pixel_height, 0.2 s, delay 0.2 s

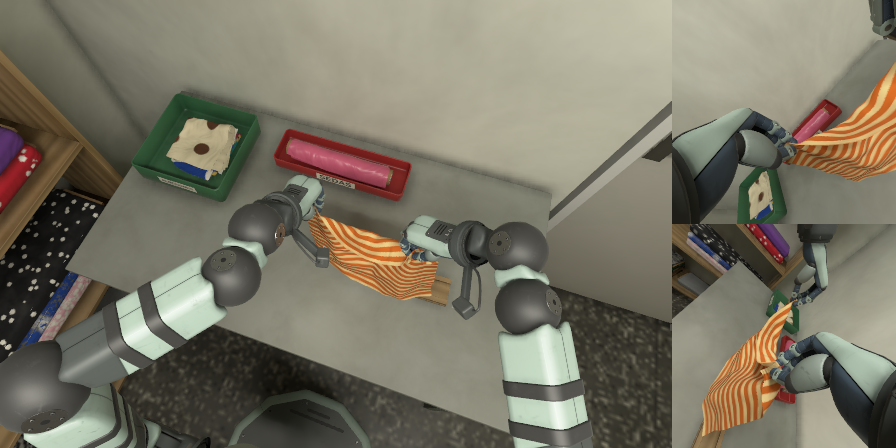R 128 630 229, -4 100 3, -76 -5 64, 0, tips 15 37 102, 18 49 105, 3 48 105, -11 44 102. L -44 623 308, 9 99 12, -34 14 -93, 0, tips 12 -38 103, 19 -45 105, 4 -45 104, -11 -41 102. Base. Camera 957, -1 91 41, 100 1 0

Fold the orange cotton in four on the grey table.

R413252327500500500500t500509496i499492497m500498499r500500500 L312209333500500500500t503488495i498508497m500503499r500500500 B538611501
